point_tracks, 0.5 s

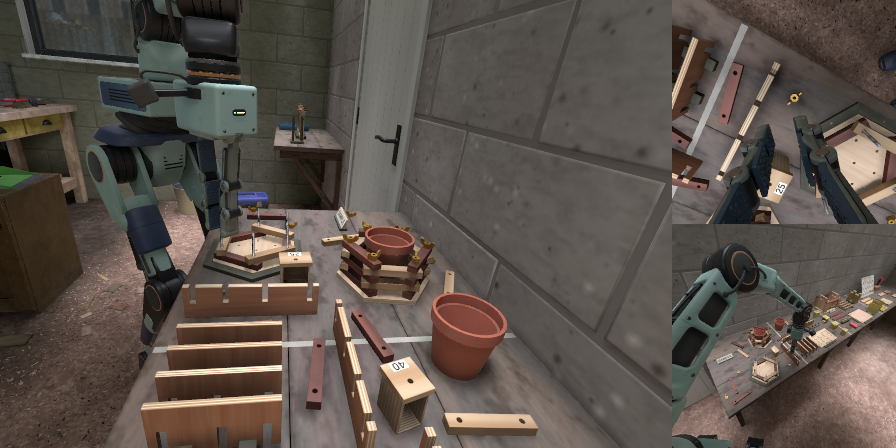R -166 -8 480, -9 92 39, -78 -30 54, 24. Base. Camera 334, 8 -92 -38
0: (216.3, 132.9, 0.434)
1: (229.9, 221.9, 0.468)
2: (212.0, 213.1, 0.492)
base: (0.000, 0.000, 0.000)

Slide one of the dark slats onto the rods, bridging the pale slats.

0: (219.1, 162.3, 0.386)
1: (225.9, 261.5, 0.413)
2: (222.5, 246.2, 0.450)
